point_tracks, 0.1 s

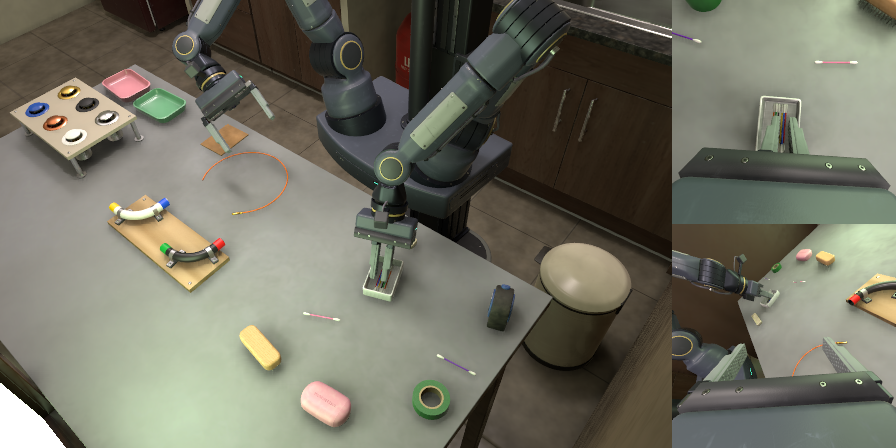R -192 -202 1184, 57 81 -11, -80 58 13, 110. L 87 96 1076, -10 92 37, -94 -21 28, 12. Camera 901, -7 -66 -75
0: (216.5, 86.5, 1.197)
1: (270.3, 111.7, 1.176)
2: (223.5, 147.9, 1.193)
10: (387.0, 215.5, 1.031)
11: (371.1, 270.0, 1.081)
12: (386.7, 273.8, 1.072)

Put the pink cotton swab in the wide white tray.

0: (216.5, 86.5, 1.197)
1: (270.3, 111.7, 1.176)
2: (223.5, 147.8, 1.193)
10: (387.1, 214.0, 1.028)
11: (371.0, 268.6, 1.078)
12: (386.6, 272.6, 1.069)
